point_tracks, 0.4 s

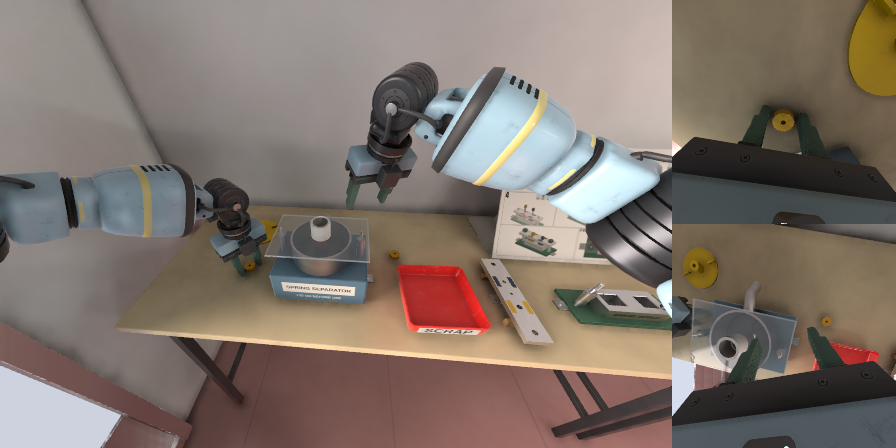R 65 -53 472, -14 57 81, 94 -18 29, 64. L -227 110 590, 0 78 62, 70 -45 56, 39. Base. Head 2 39. Camera 467, 0 -78 -63
0: (383.7, 150.6, 0.375)
1: (347.3, 201.0, 0.460)
2: (383.1, 195.1, 0.484)
10: (236.5, 230.3, 0.515)
11: (258.8, 258.9, 0.607)
12: (238.3, 271.3, 0.573)
base: (0.000, 0.000, 0.000)
head: (0.042, 0.676)

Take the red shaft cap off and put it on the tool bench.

0: (341.3, 157.4, 0.341)
1: (307.9, 206.0, 0.430)
2: (346.3, 196.2, 0.459)
